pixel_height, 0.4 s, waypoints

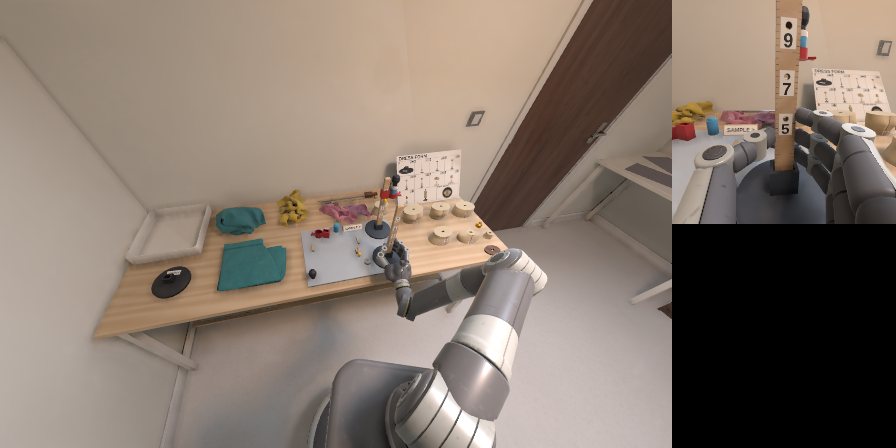R 251 820 643, -9 -8 99, 100 2 9, 20, tips 0 -21 174, 30 22 177, 0 22 177, -30 22 177. Camera 932, 0 72 69, 100 0 0

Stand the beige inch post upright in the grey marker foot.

R389246110500500500505t500497501i500503500m500503500r500503500
